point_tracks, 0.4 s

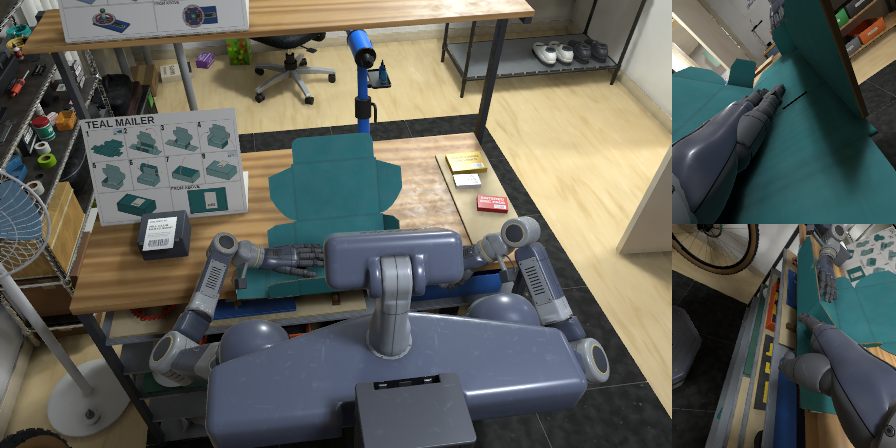R 285 159 1295, -3 70 71, -99 -13 8, 61, tips 20 72 107, 27 143 97, 4 153 102, -16 147 95, -40 126 82. L -94 152 1420, 43 59 68, -89 40 21, 30, tips 56 -104 74, 27 -143 97, 5 -153 102, -17 -145 98, -40 -125 83. Base. Camera 1926, -2 -71 -71
0: (460.0, 255.3, 1.210)
1: (466.7, 289.6, 1.292)
2: (433.7, 285.1, 1.298)
3: (0.020, 0.072, 0.107)
4: (0.027, 0.143, 0.097)
5: (0.004, 0.153, 0.102)
6: (-0.016, 0.147, 0.095)
7: (-0.040, 0.126, 0.082)
10: (278.1, 254.4, 1.338)
11: (292.3, 282.2, 1.425)
12: (308.3, 275.3, 1.415)
13: (0.056, -0.104, 0.074)
14: (0.027, -0.143, 0.097)
15: (0.005, -0.153, 0.102)
16: (-0.017, -0.145, 0.098)
17: (-0.040, -0.125, 0.083)
base: (0.000, 0.000, 0.000)

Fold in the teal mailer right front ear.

0: (445.5, 239.2, 1.234)
1: (454.6, 273.4, 1.315)
2: (422.1, 270.1, 1.322)
5: (0.004, 0.154, 0.101)
6: (-0.022, 0.150, 0.090)
7: (-0.040, 0.124, 0.083)
10: (280.4, 256.4, 1.345)
11: (294.2, 284.0, 1.430)
12: (305.7, 279.7, 1.424)
13: (0.056, -0.104, 0.075)
14: (0.027, -0.135, 0.105)
15: (0.006, -0.142, 0.114)
16: (-0.017, -0.139, 0.103)
17: (-0.040, -0.124, 0.084)
